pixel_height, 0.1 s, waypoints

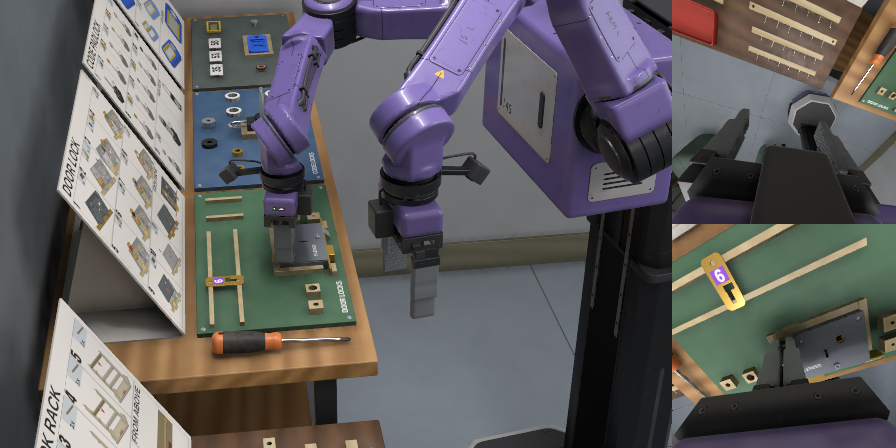R -95 960 1519, -1 100 -1, 9 1 100, 8. L 76 750 1115, 0 100 0, -27 0 96, 94. Base. Camera 993, -1 51 86, 100 1 0

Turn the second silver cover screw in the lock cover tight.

R284251033500575500492 L407282243 B500500500
